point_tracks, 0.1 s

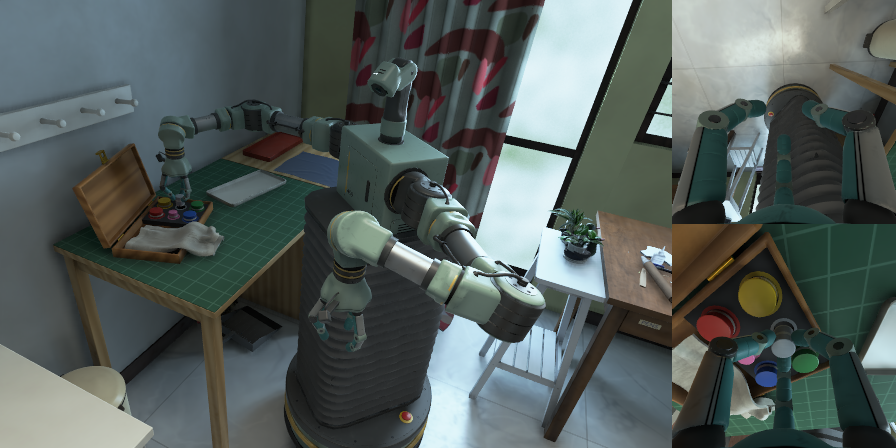R -541 -96 1543, -9 85 52, 91 -15 39, 22, tips 0 -19 146, 16 9 146, -17 10 146. L 10 220 891, -9 86 51, -99 -5 -9, 48, tips 0 32 146, 28 -16 147, -28 -16 147. Base. Camera 817, 8 -86 -51
0: (175.2, 163.3, 1.481)
1: (172.2, 196.0, 1.535)
2: (184.8, 194.5, 1.551)
3: (0.000, -0.019, 0.146)
4: (0.016, 0.009, 0.146)
5: (-0.017, 0.010, 0.146)
10: (346.1, 285.8, 0.830)
11: (323.2, 332.6, 0.888)
12: (357.1, 333.4, 0.894)
13: (0.000, 0.032, 0.146)
14: (0.028, -0.016, 0.147)
15: (-0.028, -0.016, 0.147)
base: (0.000, 0.000, 0.000)

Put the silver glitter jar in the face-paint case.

0: (175.0, 167.1, 1.488)
1: (174.4, 199.4, 1.544)
2: (182.5, 198.4, 1.555)
3: (0.000, -0.008, 0.141)
4: (0.003, 0.002, 0.139)
5: (-0.003, 0.001, 0.138)
10: (346.2, 285.8, 0.830)
11: (323.2, 332.6, 0.888)
12: (357.2, 333.4, 0.894)
